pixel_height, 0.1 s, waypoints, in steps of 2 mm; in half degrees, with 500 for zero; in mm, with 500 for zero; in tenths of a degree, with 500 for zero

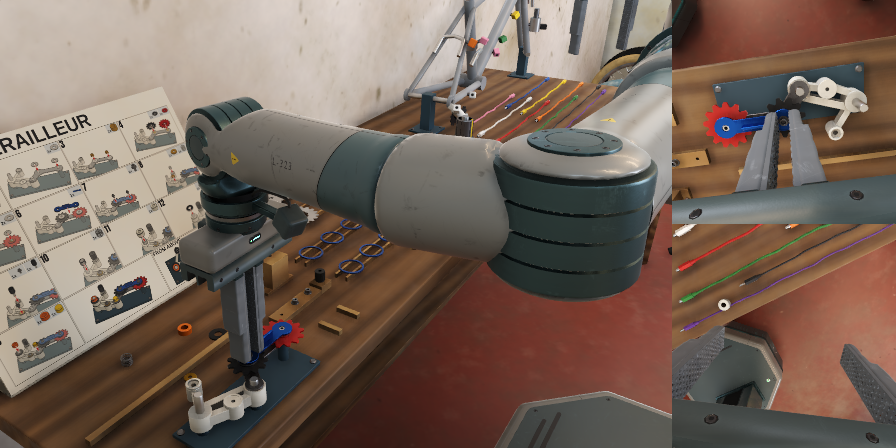R 605 314 1490, 0 100 0, 93 0 37, 128. L -105 474 599, 0 100 0, -56 0 -83, 12. Base. Camera 1323, 0 46 89, 100 0 0

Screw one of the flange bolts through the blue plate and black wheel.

R597045505 L246340428500479500500 B500500500
